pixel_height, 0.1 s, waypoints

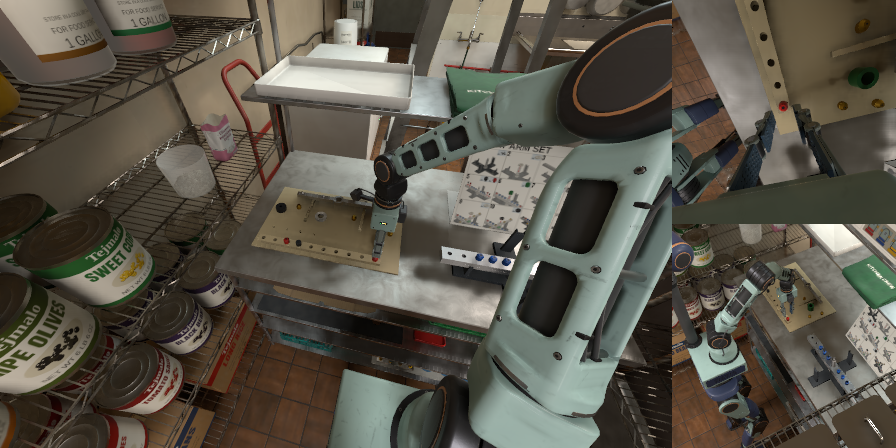R 123 589 437, 0 100 0, 24 0 97, 34. Base. Camera 678, 0 75 66, 100 0 0

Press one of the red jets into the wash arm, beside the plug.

R375253049500499500500 B500500500
